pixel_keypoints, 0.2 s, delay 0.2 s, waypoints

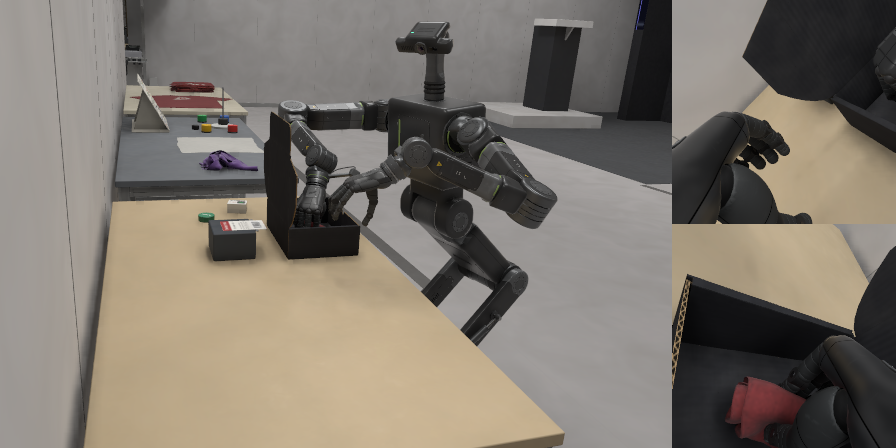R -60 34 1703, -6 96 27, -21 26 -94, 13, tips 12 23 125, 21 51 126, 3 51 127, -13 50 122, -28 49 109. L 35 -17 1493, -26 92 29, 96 24 11, 60, tips 15 -9 124, 21 -85 126, 4 -84 125, -12 -85 121, -27 -86 110. Base. Camera 594, 5 -95 -31

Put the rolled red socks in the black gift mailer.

R480456501478516497477520505t505527493i499488496m501492496r500497499l500501500 L527418500528493500499482501t500501500i500500500l500500500 B500500500
